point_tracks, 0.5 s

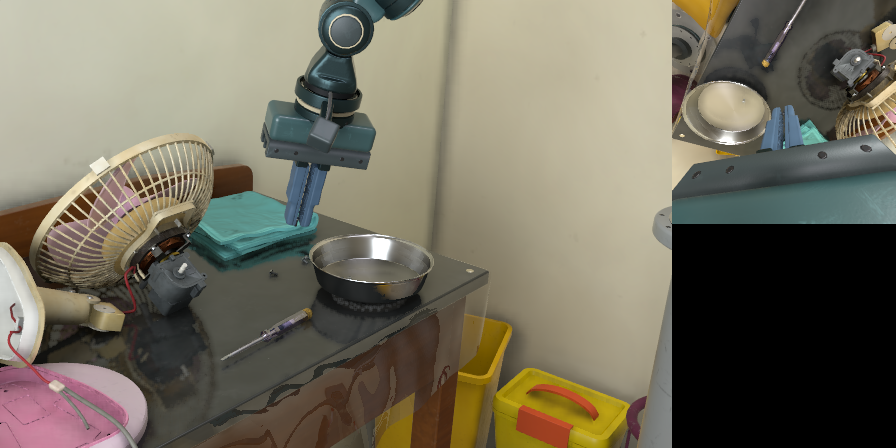R -42 -13 926, -23 85 47, -95 -10 -29, 5. Camera 426, 4 -94 -35
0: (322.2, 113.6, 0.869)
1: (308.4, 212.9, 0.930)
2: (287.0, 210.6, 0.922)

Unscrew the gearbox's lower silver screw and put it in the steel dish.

0: (342.7, 102.0, 0.916)
1: (342.8, 205.5, 0.957)
2: (327.4, 201.8, 0.964)
